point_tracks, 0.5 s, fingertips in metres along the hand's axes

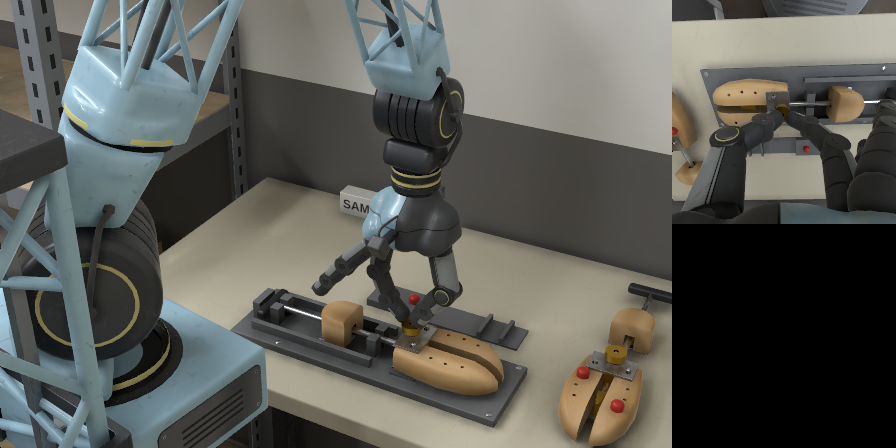R 96 109 1230, 0 88 48, -83 -27 49, 2, tips 0 -13 176, 30 119 162, 0 12 178, -30 119 162. Camera 795, -1 -87 -49
0: (412.9, 226.1, 1.172)
1: (417.1, 310.5, 1.225)
2: (402.1, 305.2, 1.236)
3 thumb: (0.000, -0.013, 0.176)
4 index: (0.030, 0.119, 0.162)
5 middle: (0.000, 0.012, 0.178)
6 ring: (-0.030, 0.119, 0.162)

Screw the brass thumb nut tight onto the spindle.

0: (413.8, 226.7, 1.173)
1: (410.7, 312.7, 1.222)
2: (410.5, 303.8, 1.240)
3 thumb: (0.000, 0.003, 0.168)
4 index: (0.030, 0.104, 0.172)
5 middle: (0.000, -0.013, 0.166)
6 ring: (-0.030, 0.104, 0.172)
